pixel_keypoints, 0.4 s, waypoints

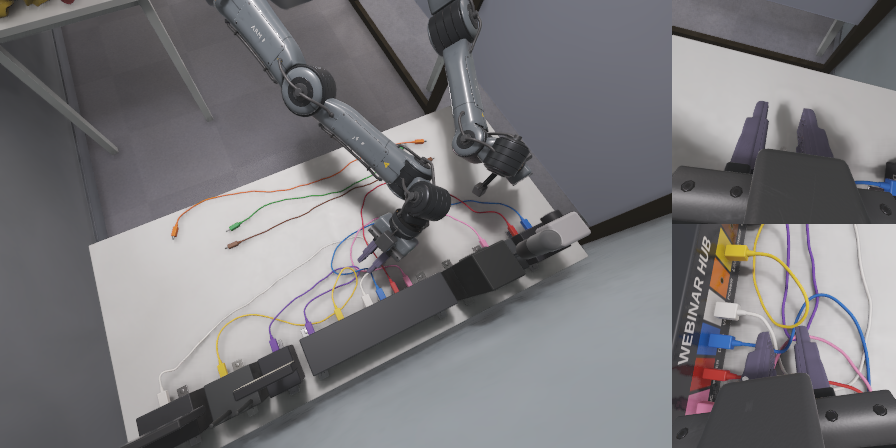R 77 91 730, -50 65 57, -65 -72 25, 23. L 472 -148 822, 55 -4 83, 48 83 -28, 31. Base. Camera 794, 2 -34 -94

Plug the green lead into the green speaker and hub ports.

R561506501536564501524544501 L670407502679427502667405502 B444464488
